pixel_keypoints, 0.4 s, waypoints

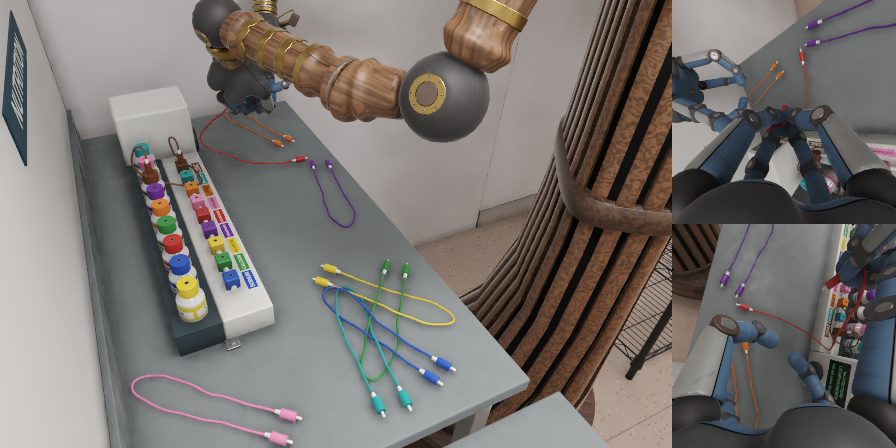R -171 -320 1241, 0 100 1, -100 0 0, 26, tips 0 -23 163, 144 0 159, 0 22 163, -146 0 157. L -174 -261 1104, 6 23 97, 75 63 -19, 1, tips 0 13 179, 9 -2 179, -1 -8 179, -10 -1 179. Base. Camera 1562, 1 -78 -63

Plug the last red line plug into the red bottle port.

R435222503437298513422296518t500500500i503500497m500500500r500500500 L389289452409353446406346449t500484490i477502485m501522485r524501484 B500500500
